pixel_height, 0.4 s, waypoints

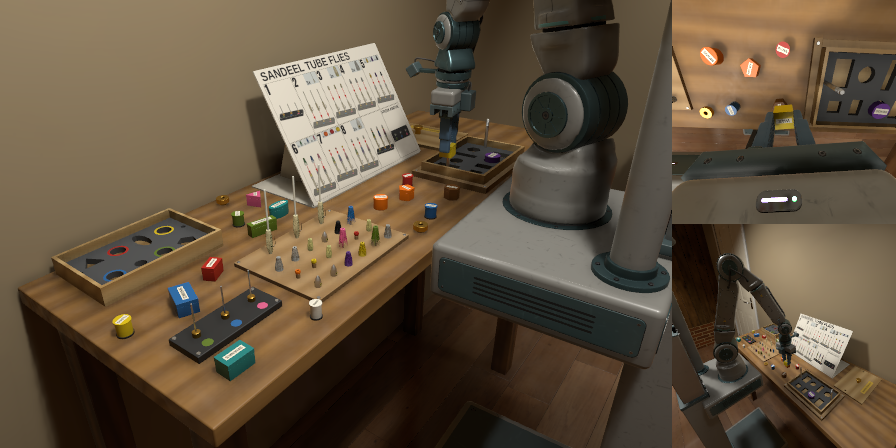R 223 366 1068, 0 100 0, 51 0 86, 26. Base. Camera 480, -1 46 89, 100 3 0

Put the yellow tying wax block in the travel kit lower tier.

R471145086500512499490 B500500500
